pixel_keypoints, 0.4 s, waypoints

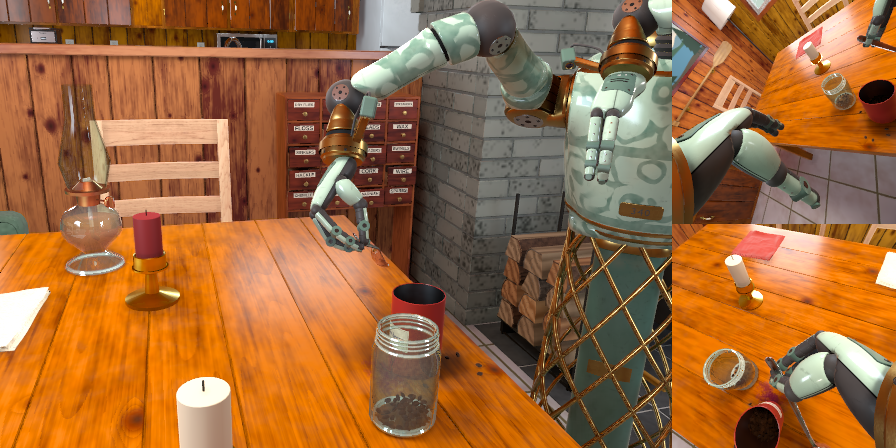R 31 23 738, 56 81 -19, -83 55 -11, 0, tips 15 35 102, 19 44 105, 3 41 102. L 324 -72 715, -2 95 30, 46 -26 85, 81, tips 13 10 103, 18 -89 104, 3 -89 105. Camera 429, 2 -95 -30

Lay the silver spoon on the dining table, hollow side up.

R463513570518604621508616625t500514494i499491496m502491494 L775262501762402500756423500
